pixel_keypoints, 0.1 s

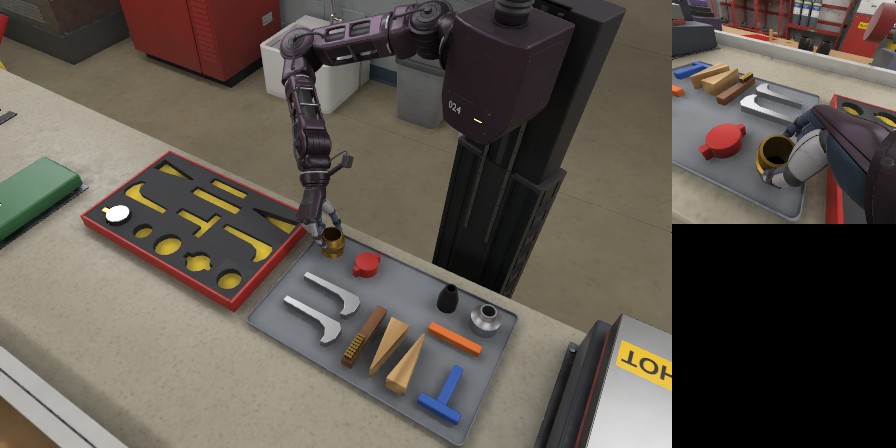R -12 29 1069, 45 78 43, -53 62 -57, 30, tips 13 7 104, 13 63 105, 5 37 55, -8 34 49, -18 34 44. Base. Camera 849, 0 -69 -73

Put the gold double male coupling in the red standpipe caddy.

R466446493498506490488522498t501515499i502485497m500500498r500501499l500501499 B500500500
